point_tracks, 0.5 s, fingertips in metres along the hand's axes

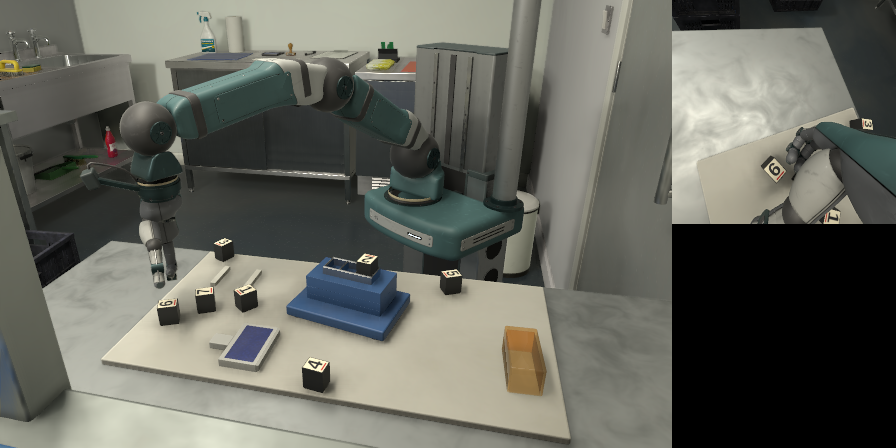R -267 92 815, 17 97 -20, -19 23 95, 51, tips 15 0 124, 23 66 95, 5 68 100. Base. Camera 1321, -2 -91 -41
0: (154.1, 208.0, 0.839)
1: (159.2, 279.6, 0.781)
2: (164.9, 285.2, 0.849)
3 thumb: (0.015, 0.000, 0.124)
4 index: (0.023, 0.066, 0.095)
5 middle: (0.005, 0.068, 0.100)
base: (0.000, 0.000, 0.000)

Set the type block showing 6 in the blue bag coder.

0: (154.7, 212.8, 0.843)
1: (159.3, 284.4, 0.785)
2: (165.3, 289.6, 0.853)
3 thumb: (0.015, 0.000, 0.125)
4 index: (0.023, 0.065, 0.095)
5 middle: (0.005, 0.067, 0.100)
